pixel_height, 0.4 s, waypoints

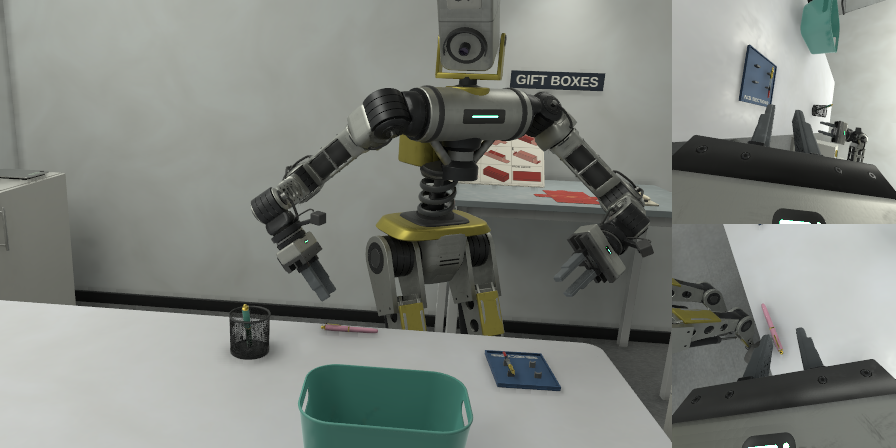R -5 432 1140, 58 79 -19, -26 -3 -96, 34. L 460 380 1084, -73 51 -46, -61 -79 10, 26. Base. Camera 528, 1 25 97, 100 -3 0

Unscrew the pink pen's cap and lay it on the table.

R328302063505476504500 L565283148500500500500 B500500500
